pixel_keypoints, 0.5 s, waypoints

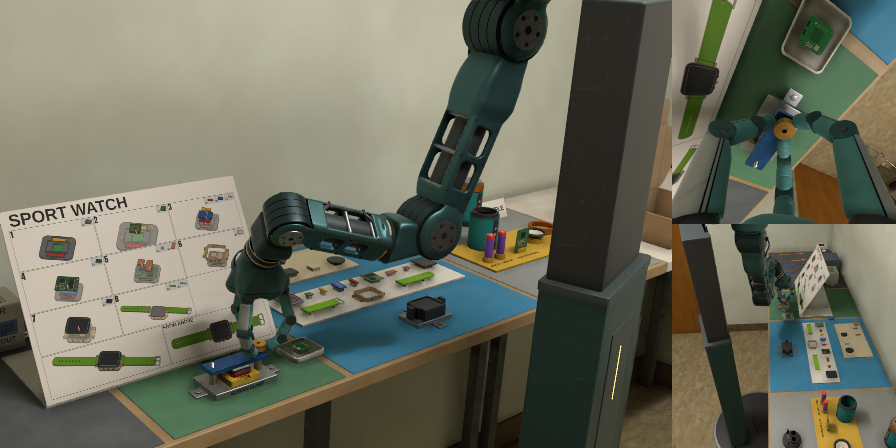R -126 193 1403, -4 95 32, 65 27 -71, 25, tips 0 -21 152, 18 10 152, -17 10 152. Base. Camera 694, 5 -95 -32

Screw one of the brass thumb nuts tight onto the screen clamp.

R423574500413675490429677511t500509497i489493495m511494495
